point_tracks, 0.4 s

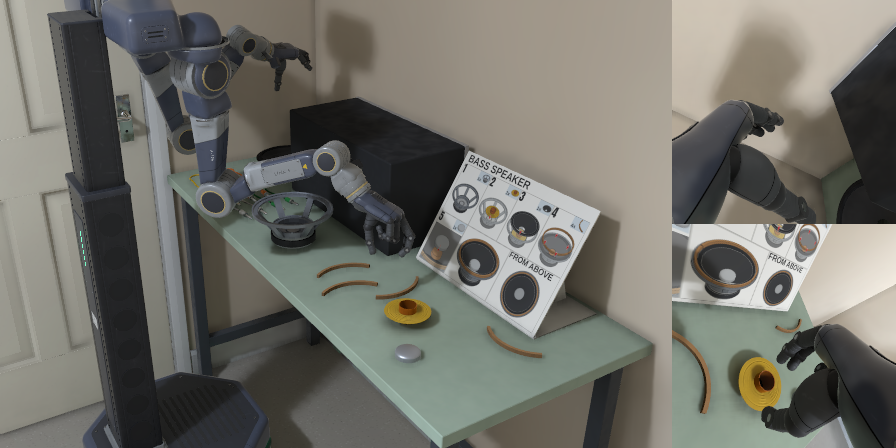R 114 56 1683, 5 96 27, 96 3 -29, 52, tips 15 13 124, 24 80 125, 6 80 125, -10 40 66, -21 39 60. L -127 -434 2247, 15 57 81, -76 58 -28, 96, tips 15 12 123, 21 -106 124, 4 -106 125, -13 -107 122, -28 -104 102. Base. Camera 930, 0 -90 -44
0: (385.0, 195.5, 1.650)
1: (371.0, 247.7, 1.694)
2: (403.0, 248.9, 1.673)
3: (0.015, 0.013, 0.124)
4: (0.024, 0.080, 0.125)
5: (0.006, 0.080, 0.125)
6: (-0.010, 0.040, 0.066)
7: (-0.021, 0.039, 0.060)
10: (283.7, 44.7, 2.150)
11: (276.4, 86.2, 2.231)
12: (307.1, 65.4, 2.263)
13: (0.015, 0.012, 0.123)
14: (0.021, -0.106, 0.124)
15: (0.004, -0.106, 0.125)
16: (-0.013, -0.107, 0.122)
17: (-0.028, -0.104, 0.102)
base: (0.000, 0.000, 0.000)

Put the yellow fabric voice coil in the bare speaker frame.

0: (388.2, 207.1, 1.652)
1: (376.1, 262.1, 1.677)
2: (409.0, 259.0, 1.676)
4: (0.024, 0.081, 0.125)
10: (283.7, 44.7, 2.150)
11: (276.3, 86.2, 2.231)
12: (307.1, 65.4, 2.263)
